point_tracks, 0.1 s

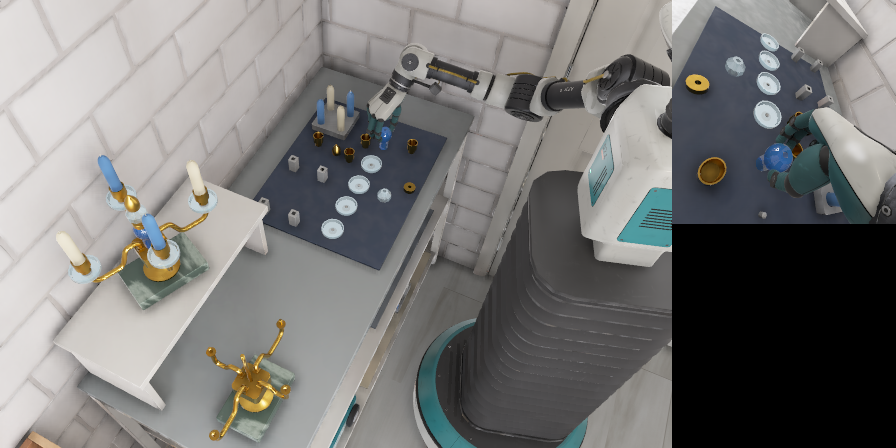R 137 -260 1656, 0 57 82, -76 53 -37, 34, tips 15 22 125, 24 72 126, 6 70 125, -10 40 66, -21 39 60. Base. Camera 1272, -1 -58 -82
0: (386.4, 99.4, 1.558)
1: (390.5, 126.6, 1.666)
2: (376.4, 135.7, 1.646)
3: (0.015, 0.022, 0.125)
4: (0.024, 0.072, 0.126)
5: (0.006, 0.070, 0.125)
6: (-0.010, 0.040, 0.066)
7: (-0.021, 0.039, 0.060)
base: (0.000, 0.000, 0.000)

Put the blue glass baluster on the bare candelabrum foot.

0: (386.5, 99.4, 1.559)
1: (388.6, 127.8, 1.664)
2: (378.5, 134.4, 1.650)
3: (0.015, 0.028, 0.123)
4: (0.023, 0.068, 0.125)
5: (0.006, 0.068, 0.124)
6: (-0.010, 0.040, 0.065)
7: (-0.021, 0.039, 0.059)
base: (0.000, 0.000, -0.001)
